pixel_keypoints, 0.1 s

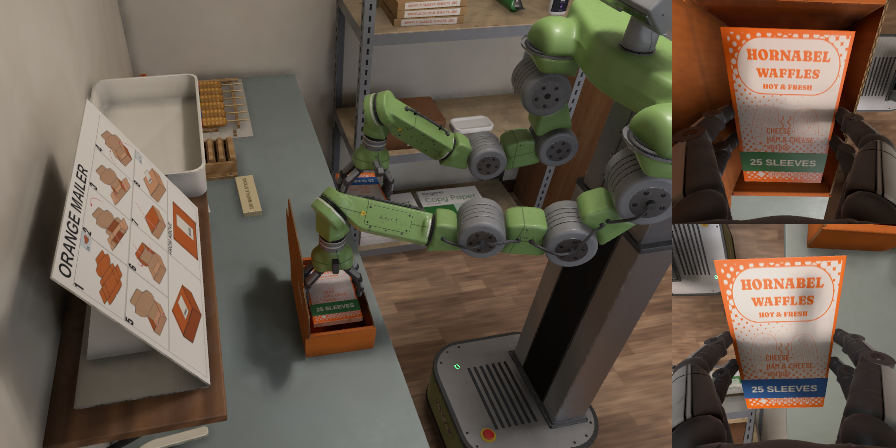R 74 -84 1559, -13 77 63, -96 5 -26, 108, tips 19 -63 147, 18 61 147, -18 61 147, -18 -63 147. L -12 157 1389, -3 75 66, 98 -11 16, 108, tips 18 63 147, 18 -61 147, -18 -62 147, -18 63 147. Base. Camera 1889, 3 -75 -66

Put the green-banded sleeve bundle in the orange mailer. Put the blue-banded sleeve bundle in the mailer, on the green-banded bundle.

R534396500546451499507453501t500508501i500486502m500485502r500516502 L495555514516604512470613514t500492501i500514502m500514502r500484502 B500500500
